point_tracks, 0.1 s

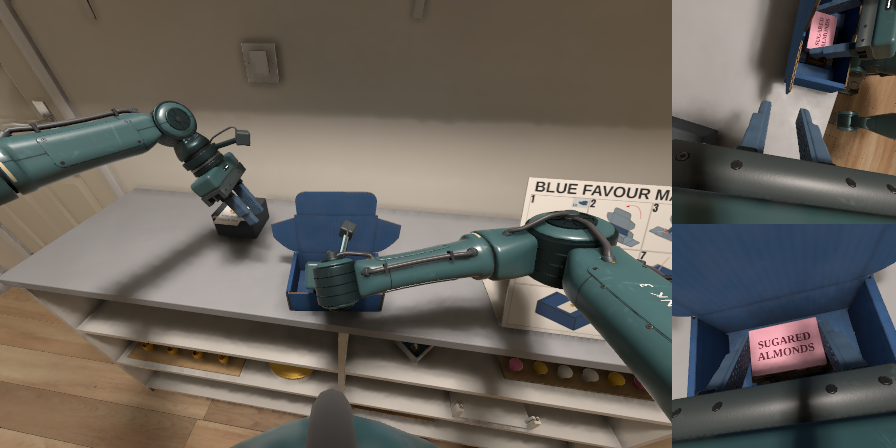R 1 105 559, 0 10 99, 100 1 0, 74. L -174 -22 529, 49 69 53, -1 61 -79, 30. Base. Camera 485, 0 -78 -62
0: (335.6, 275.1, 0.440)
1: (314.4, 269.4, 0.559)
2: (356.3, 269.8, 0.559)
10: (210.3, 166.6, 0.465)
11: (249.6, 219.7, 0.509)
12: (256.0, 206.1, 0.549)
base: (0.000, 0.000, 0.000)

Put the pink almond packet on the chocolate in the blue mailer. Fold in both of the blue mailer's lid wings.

0: (335.6, 280.9, 0.449)
1: (316.9, 274.2, 0.568)
2: (353.8, 274.5, 0.568)
10: (210.0, 166.6, 0.465)
11: (249.4, 219.7, 0.509)
12: (255.8, 206.1, 0.548)
